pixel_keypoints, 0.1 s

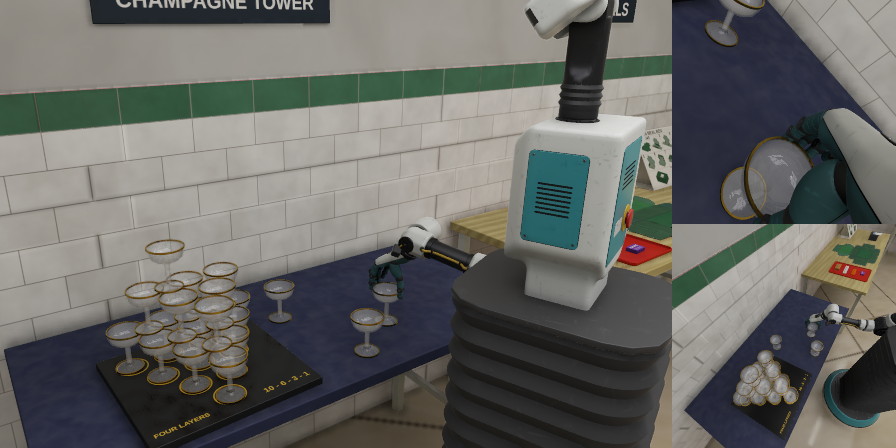R 145 187 1643, 0 94 33, -76 -22 61, 79, tips 15 2 125, 21 96 126, 4 96 125, -12 93 122, -28 94 108. Base. Camera 825, 0 -94 -33

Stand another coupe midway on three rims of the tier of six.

R551536499562601502538588496t502533498i499479501m501487499r500500500l500500500 B500500500
